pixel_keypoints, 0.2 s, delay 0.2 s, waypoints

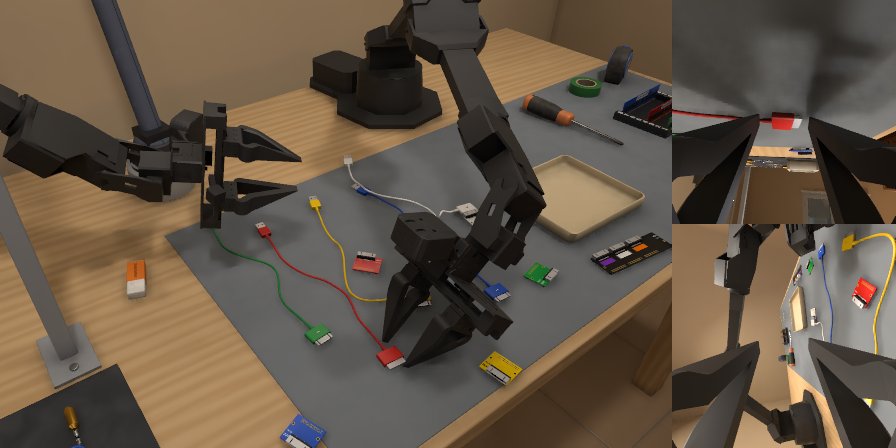R -57 -62 677, 97 2 25, -16 81 56, 39. L 70 133 619, -58 79 19, 50 53 -69, 39. Camera 498, -1 -79 -61

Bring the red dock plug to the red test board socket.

R350414499456387497450454501 L630553500576703504549656496
